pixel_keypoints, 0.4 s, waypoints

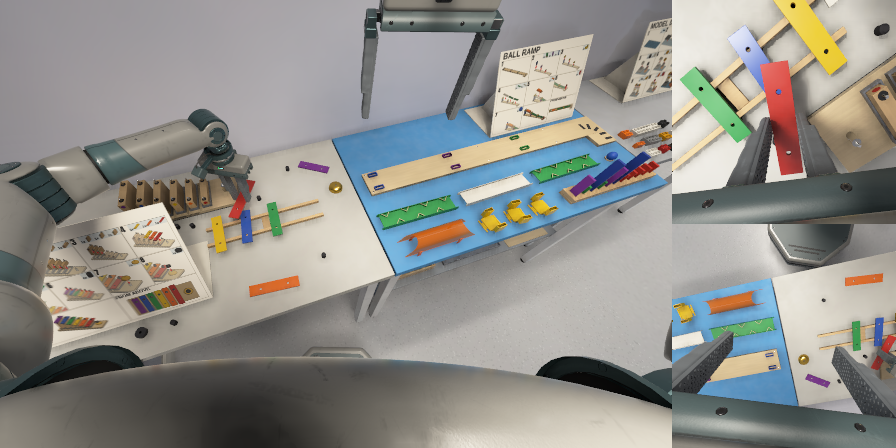R 118 -186 431, 0 52 85, -100 -2 1, 128. L -300 -88 847, 0 53 85, -98 -17 10, 32. Base. Head 1 58. Camera 1539, 0 -52 -85

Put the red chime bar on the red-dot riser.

R594198499617328500526326500 L354397512365439506379437517 B500500500
